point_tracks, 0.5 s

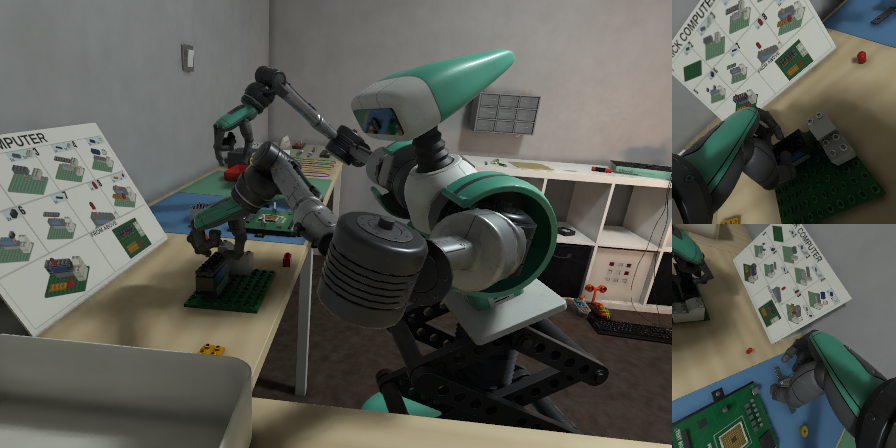R -251 -155 1024, -5 95 31, -84 13 -53, 25, tips 15 19 124, 15 74 125, 6 44 74, -10 40 66, -21 39 60. L -220 67 776, -10 94 32, 99 13 -6, 11, tips 17 -29 105, 18 -65 108, 6 -45 63, -10 -43 56, -22 -42 51. Base. Camera 379, 6 -95 -31
0: (230.9, 108.4, 0.987)
1: (240.8, 158.9, 1.036)
2: (223.1, 159.8, 1.012)
3: (0.015, 0.019, 0.124)
4: (0.015, 0.074, 0.125)
5: (0.006, 0.044, 0.074)
6: (-0.010, 0.040, 0.066)
7: (-0.021, 0.039, 0.060)
10: (216.8, 196.6, 0.738)
11: (224.1, 260.3, 0.775)
12: (207.7, 258.0, 0.777)
13: (0.017, -0.029, 0.105)
14: (0.018, -0.065, 0.108)
15: (0.006, -0.045, 0.063)
16: (-0.010, -0.043, 0.056)
17: (-0.022, -0.042, 0.051)
base: (0.000, 0.000, 0.000)

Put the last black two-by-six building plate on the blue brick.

0: (230.9, 108.6, 0.987)
1: (240.8, 159.1, 1.036)
2: (223.3, 159.9, 1.012)
4: (0.015, 0.075, 0.125)
5: (0.007, 0.044, 0.073)
10: (216.5, 195.6, 0.735)
11: (223.1, 259.5, 0.772)
12: (207.9, 257.4, 0.774)
13: (0.017, -0.031, 0.107)
14: (0.017, -0.063, 0.108)
15: (0.006, -0.044, 0.074)
16: (-0.010, -0.041, 0.066)
17: (-0.021, -0.039, 0.060)
